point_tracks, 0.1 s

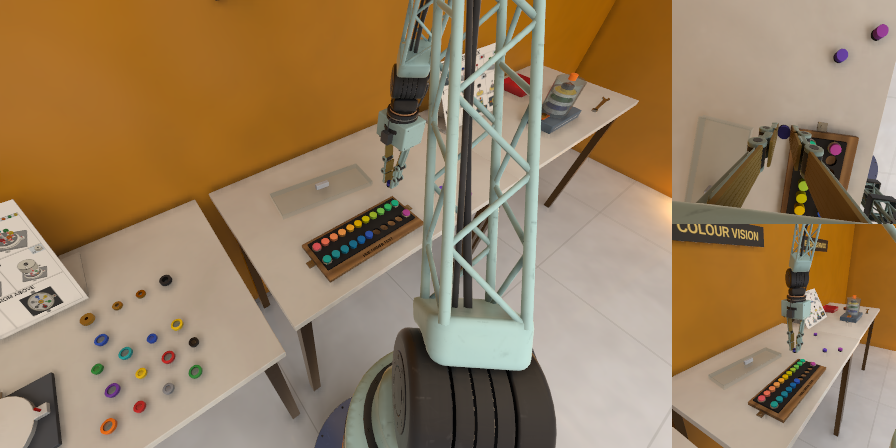R 191 -157 1071, 0 64 76, 58 62 -53, 23. Camera 1645, 0 -65 -76
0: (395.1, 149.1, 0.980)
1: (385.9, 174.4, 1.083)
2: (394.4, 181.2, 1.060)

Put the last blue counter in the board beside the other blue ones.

0: (392.1, 157.1, 0.943)
1: (385.2, 184.8, 1.039)
2: (389.2, 188.1, 1.029)
